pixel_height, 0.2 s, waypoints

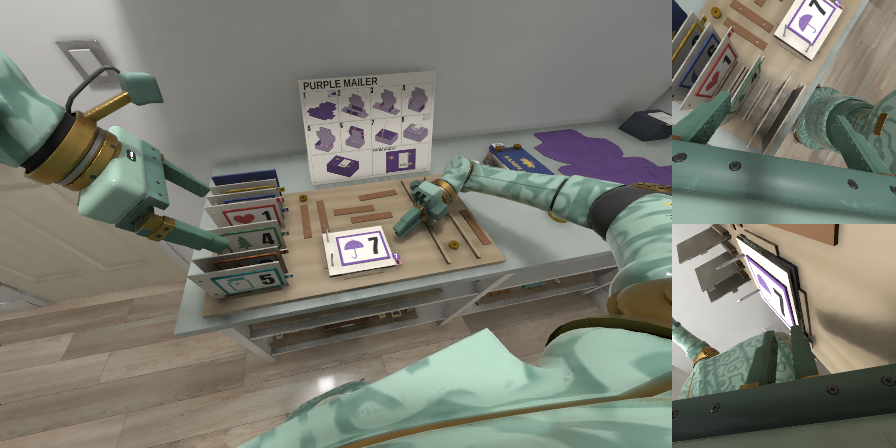R 159 442 336, -75 39 -54, 42 90 6, 16. L -183 239 211, 40 88 24, 51 0 -86, 110. Base. Head -21 51. Camera 505, 0 78 63, 100 0 0

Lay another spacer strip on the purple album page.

R402221075501512485500 L206213266 B500500500 E503500
